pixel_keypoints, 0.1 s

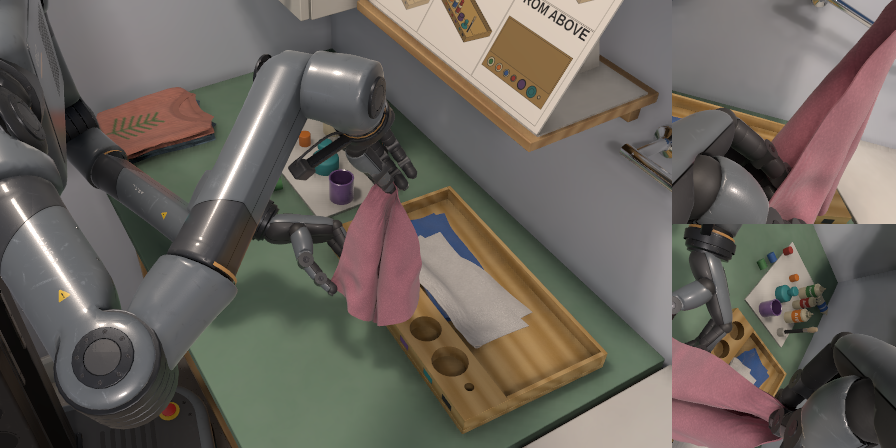R 72 -50 985, 55 64 54, -29 -45 84, 0, tips 21 53 119, 25 63 128, 6 39 119, -13 48 121. L 7 82 1122, 46 85 -25, -86 36 -36, 17, tips 17 -28 124, 25 -59 125, 6 -63 124, -14 -63 121. Camera 991, -1 -72 -69

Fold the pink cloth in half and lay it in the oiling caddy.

R504341500557447498551435502t501522486i497463484m500499499r500500500 L468478500496587501512577498t500495500i499506500m500505500r500505500
